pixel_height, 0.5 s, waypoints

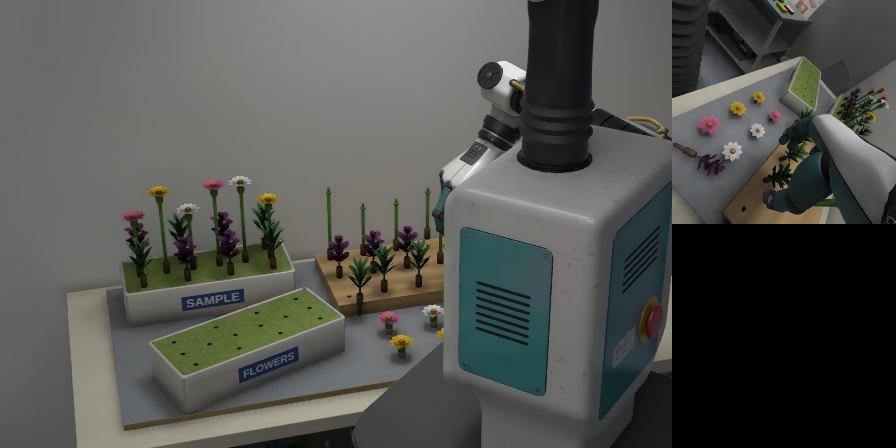R 199 838 1613, 1 100 0, -86 0 -52, 62, tips 15 8 124, 24 85 126, 6 85 125, -10 40 66, -21 39 59. Base. Camera 989, -1 46 89, 100 2 0

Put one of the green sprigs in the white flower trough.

R358243149500548500501t500500500m500500500r500500499l500500500 B500500500
